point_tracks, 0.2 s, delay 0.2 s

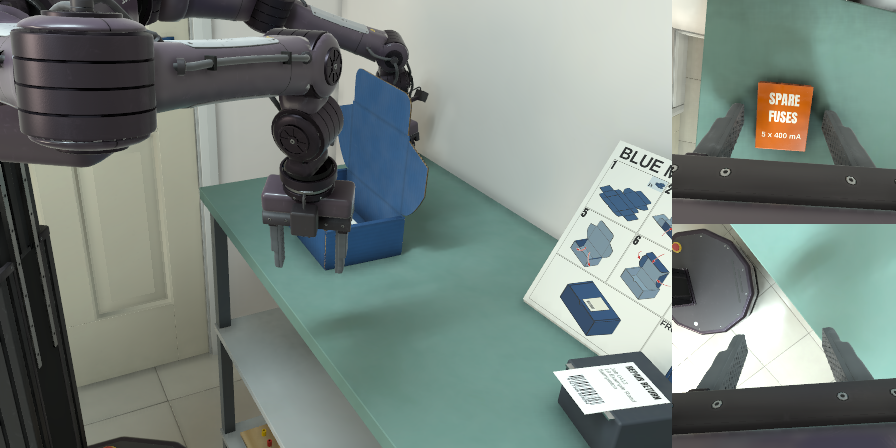R -36 48 892, -2 77 63, 99 9 -9, 70. L 152 -146 1590, 13 82 56, 55 41 -73, 73. Base. Camera 1470, 4 -89 -46
0: (307.7, 186.3, 0.816)
1: (275.6, 255.1, 0.896)
2: (341.9, 261.6, 0.888)
10: (394.3, 117.0, 1.523)
11: (410.7, 169.1, 1.556)
12: (386.5, 155.8, 1.624)
base: (0.000, 0.000, 0.000)

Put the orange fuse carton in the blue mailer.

0: (307.7, 186.4, 0.816)
1: (275.6, 255.1, 0.896)
2: (341.9, 261.7, 0.888)
10: (393.6, 116.6, 1.523)
11: (410.0, 168.8, 1.556)
12: (385.8, 155.5, 1.624)
